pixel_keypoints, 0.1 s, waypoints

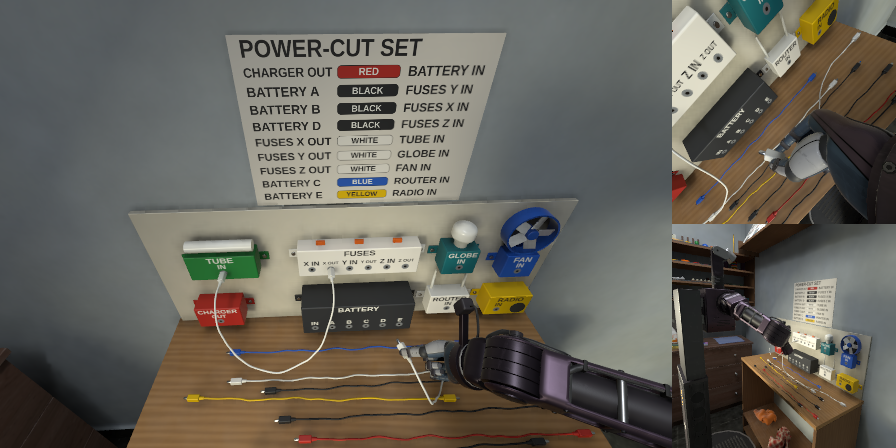R 130 229 545, -80 23 55, 59 26 76, 2, tips 13 28 104, 15 48 106, 6 38 53, -8 37 47, -19 35 43. Base. Head -8 38. Camera 1518, 0 -79 -61

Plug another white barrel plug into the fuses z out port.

R652634584584621597587625583t502511497i501488496m500500500r500500500l500499501 B500500500
